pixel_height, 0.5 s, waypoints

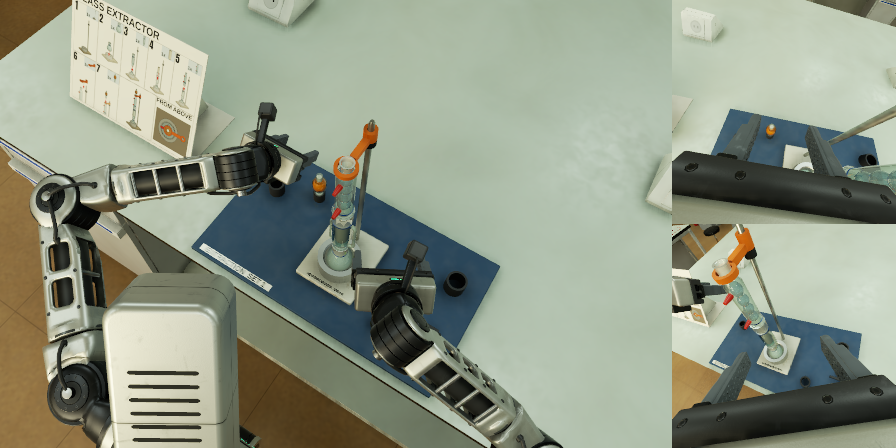R 107 803 372, 3 62 79, 100 0 -4, 90. L -49 857 629, 42 63 66, 84 0 -54, 58. Camera 1193, 2 88 48, 100 -3 0

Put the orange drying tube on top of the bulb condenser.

R388259390 L302170217501505499506
